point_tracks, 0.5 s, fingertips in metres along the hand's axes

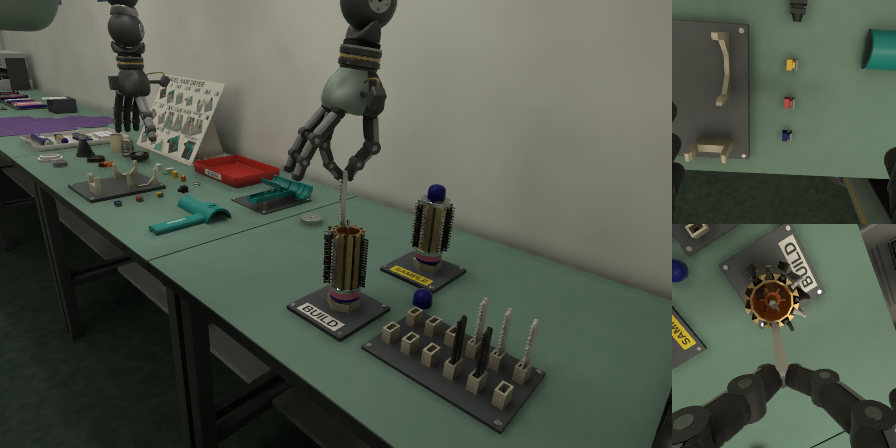R 11 -83 670, -14 93 35, -92 0 -38, 0, tips 0 -10 145, 23 78 145, 0 7 146, -23 78 145. L -498 -237 1111, -4 93 37, 71 29 -64, 126, tips 0 76 145, 23 -74 147, 0 -74 147, -23 -74 147. Base. Camera 404, 4 -93 -38
0: (354.5, 87.0, 0.629)
1: (348.3, 168.6, 0.674)
2: (336.3, 168.1, 0.667)
3 thumb: (0.000, -0.010, 0.145)
4 index: (0.023, 0.078, 0.145)
5 middle: (0.000, 0.007, 0.146)
6 ring: (-0.023, 0.078, 0.145)
10: (131.7, 79.6, 1.066)
11: (150.6, 134.0, 1.064)
12: (126.2, 125.0, 1.157)
13 thumb: (0.000, 0.076, 0.145)
14 index: (0.023, -0.074, 0.147)
15 middle: (0.000, -0.074, 0.147)
16 ring: (-0.023, -0.074, 0.147)
base: (0.000, 0.000, 0.000)

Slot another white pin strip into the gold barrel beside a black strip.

0: (352.9, 122.5, 0.649)
1: (346.9, 199.5, 0.694)
2: (335.2, 199.3, 0.686)
3 thumb: (0.000, -0.005, 0.142)
5 middle: (0.000, -0.002, 0.143)
10: (131.7, 79.5, 1.065)
11: (150.7, 134.0, 1.064)
12: (126.2, 125.0, 1.157)
